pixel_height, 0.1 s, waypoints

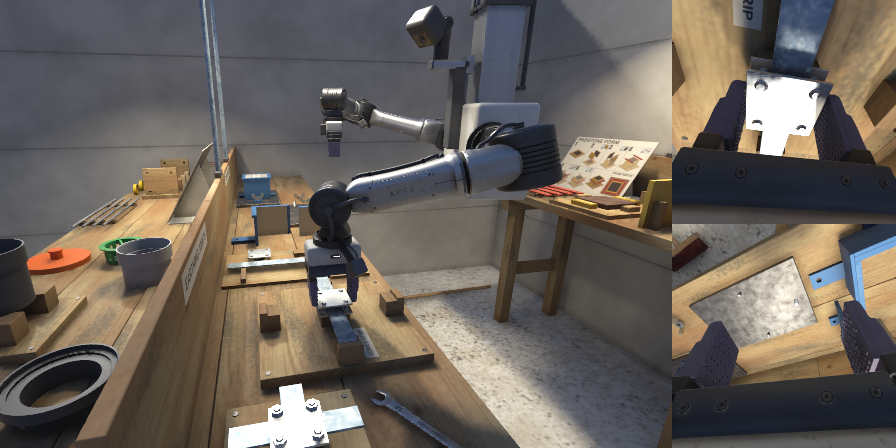R -6 130 1280, 0 100 0, -1 0 -100, 94. L -7 324 609, 0 100 0, -98 0 -22, 62. Base. Camera 394, 0 29 96, 100 0 0

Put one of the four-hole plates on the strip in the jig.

R333151263 L332298060500501500490 B500500500
